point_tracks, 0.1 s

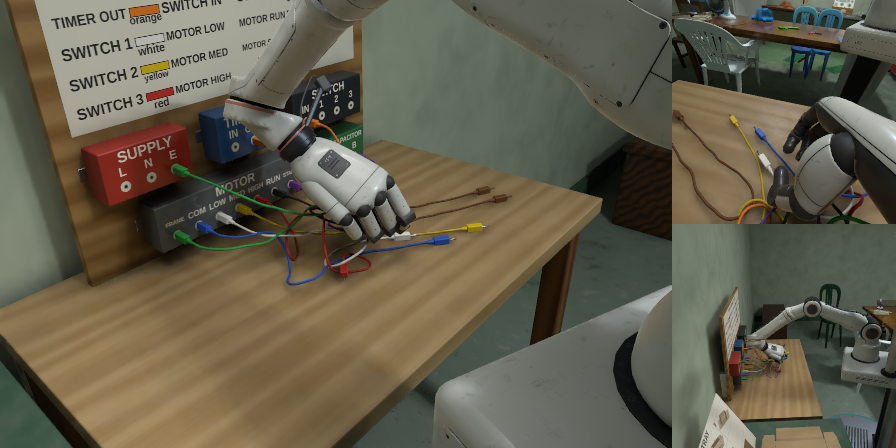R 81 1 949, 38 60 70, 68 33 -65, 11, tips 24 43 154, 25 90 156, 9 61 105, -14 57 94, -31 55 84. Base. Camera 497, -4 -88 -48
0: (357.9, 176.8, 0.865)
1: (376.2, 220.8, 0.959)
2: (389.9, 226.9, 0.939)
3: (0.024, 0.043, 0.154)
4: (0.025, 0.090, 0.156)
5: (0.009, 0.061, 0.105)
6: (-0.014, 0.057, 0.094)
7: (-0.031, 0.055, 0.084)
base: (0.000, 0.000, 0.000)

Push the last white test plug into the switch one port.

0: (360.2, 185.6, 0.882)
1: (377.2, 227.6, 0.977)
2: (392.5, 234.6, 0.954)
3: (0.025, 0.040, 0.154)
4: (0.025, 0.092, 0.156)
5: (0.009, 0.062, 0.105)
7: (-0.030, 0.055, 0.084)
